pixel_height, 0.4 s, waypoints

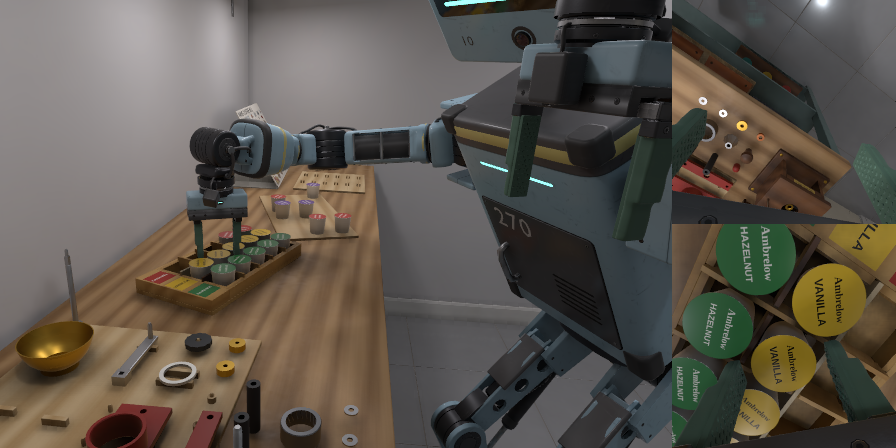R -218 359 882, 0 100 0, -94 0 -35, 59. L 195 94 374, 0 100 0, 33 0 -94, 110. Base. Camera 421, 2 31 95, 100 -5 0

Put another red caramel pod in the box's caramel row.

R230223109500500500500 L566200327
